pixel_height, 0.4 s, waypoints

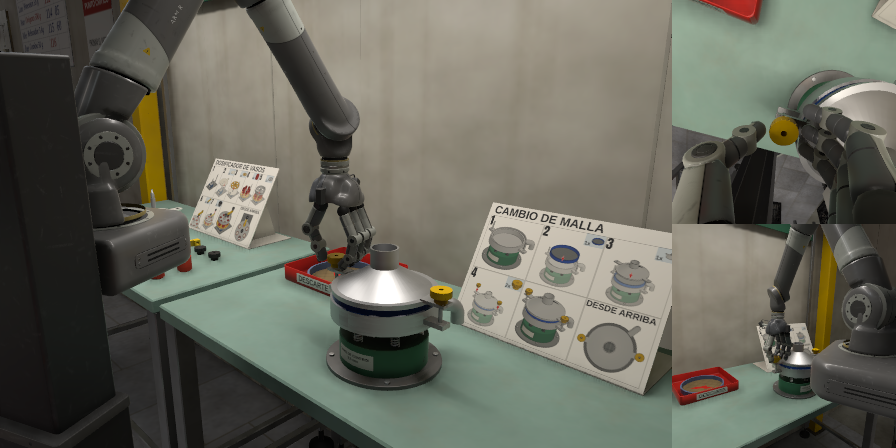R -4 347 1075, 0 100 0, 86 0 -52, 48, tips 0 -37 176, 30 33 178, 0 34 178, -30 33 178. Base. Camera 542, 0 25 97, 100 2 0

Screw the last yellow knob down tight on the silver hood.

R336253196501393500499t500501500i500500500m500500500r500500500 B500500500
